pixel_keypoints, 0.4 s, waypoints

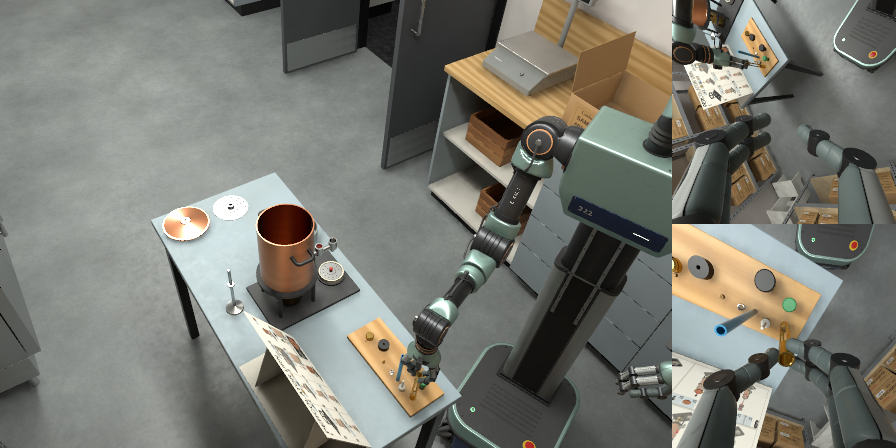R 227 414 1585, -3 69 73, 89 36 -30, 7, tips 0 -13 145, 12 10 146, -12 12 146. L 649 366 1272, -58 44 68, 80 47 38, 28, tips 0 23 145, 12 -22 147, -12 -22 146. Base. Camera 2363, 3 -69 -73

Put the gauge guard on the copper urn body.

R586670477576704477583708478t500519490i500486494m500484493 L843724500798752501783738499t500500500i500500500m500500500 B500500500
